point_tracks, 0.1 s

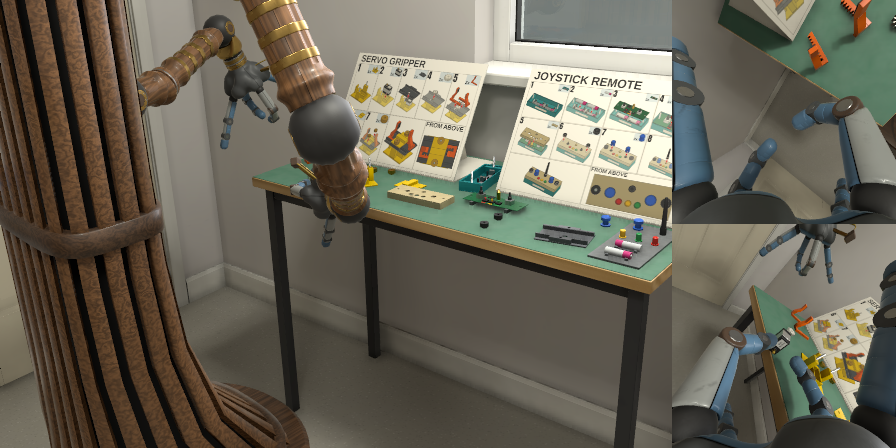R -42 -99 1842, -25 -21 95, 96 -15 22, 34, tips 0 -27 179, 146 0 158, 0 26 179, -146 0 157. L -189 -291 2152, 40 74 54, 53 29 -79, 37, tips 0 28 163, 144 0 159, 0 -28 163, -146 0 158. Base. Camera 629, -6 -93 -37
0: (329.7, 189.6, 1.729)
1: (306.4, 182.8, 1.836)
2: (328.2, 179.8, 1.848)
3: (0.000, -0.027, 0.179)
4: (0.146, 0.000, 0.158)
5: (0.000, 0.026, 0.179)
6: (-0.146, 0.000, 0.157)
10: (247.0, 82.4, 2.088)
11: (271.8, 120.4, 2.130)
12: (262.3, 116.7, 2.175)
13: (0.000, 0.028, 0.163)
14: (0.144, 0.000, 0.159)
15: (0.000, -0.028, 0.163)
16: (-0.146, 0.000, 0.158)
base: (0.000, 0.000, 0.000)

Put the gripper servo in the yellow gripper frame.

0: (329.2, 189.4, 1.732)
1: (305.9, 182.7, 1.840)
2: (327.8, 179.6, 1.852)
5: (0.000, 0.027, 0.179)
6: (-0.147, 0.000, 0.157)
10: (247.0, 82.5, 2.088)
11: (271.9, 120.5, 2.130)
12: (262.3, 116.7, 2.175)
13: (0.000, 0.029, 0.162)
14: (0.147, 0.000, 0.157)
15: (0.000, -0.029, 0.163)
